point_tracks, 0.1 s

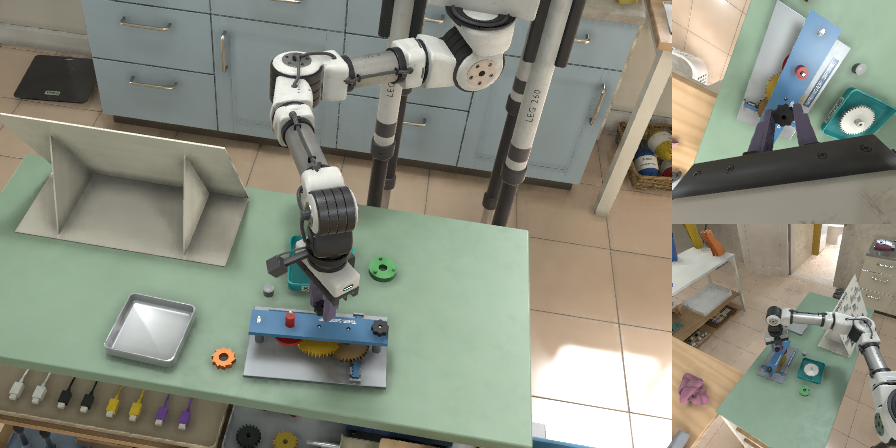R -22 136 1296, -7 69 72, -58 -61 54, 26. Base. Camera 2008, 6 -69 -72
0: (326.5, 257.2, 1.210)
1: (330.0, 314.8, 1.284)
2: (314.0, 296.1, 1.309)
base: (0.000, 0.000, 0.000)

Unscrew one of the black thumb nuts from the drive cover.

0: (360.9, 263.4, 1.214)
1: (356.7, 315.3, 1.294)
2: (352.2, 306.2, 1.307)
